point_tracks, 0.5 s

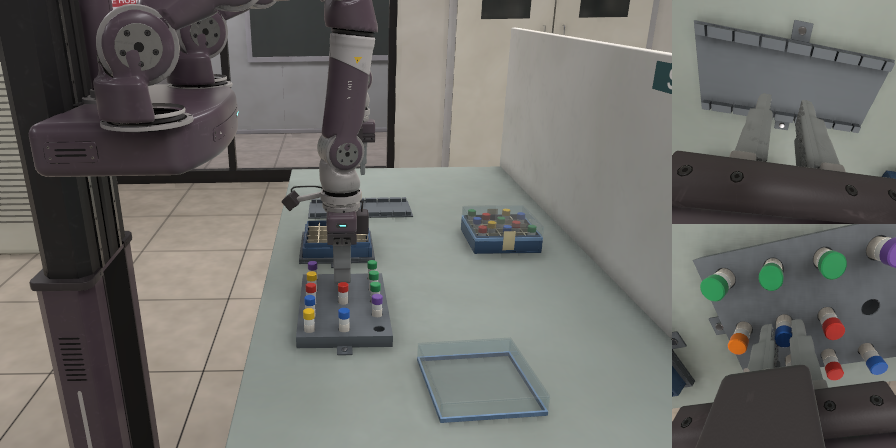R 11 86 1057, 2 93 35, 1 35 -93, 16. L 48 -138 1501, 1 94 35, 100 -1 0, 26. Base. Camera 510, -1 -93 -35
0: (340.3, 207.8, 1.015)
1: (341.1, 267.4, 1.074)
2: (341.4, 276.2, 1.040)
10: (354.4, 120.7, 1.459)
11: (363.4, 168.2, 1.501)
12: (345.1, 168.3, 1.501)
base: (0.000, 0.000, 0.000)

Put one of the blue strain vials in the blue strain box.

0: (339.6, 168.6, 1.008)
1: (340.5, 232.3, 1.061)
2: (340.7, 236.6, 1.042)
